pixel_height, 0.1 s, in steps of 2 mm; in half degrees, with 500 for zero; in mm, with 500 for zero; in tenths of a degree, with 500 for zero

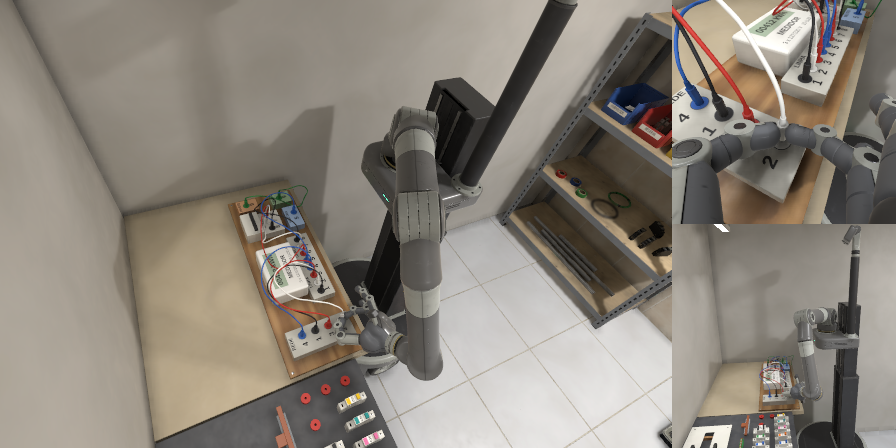R 134 1021 494, -68 45 58, 66 2 75, 4, tips 0 -16 158, 30 94 176, 0 11 161, -30 94 176. Base. Camera 1952, 8 76 64, 99 -11 0

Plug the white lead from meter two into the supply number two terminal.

R342316464500500500496t500515490i500500500m500476484r500500500 B500500500
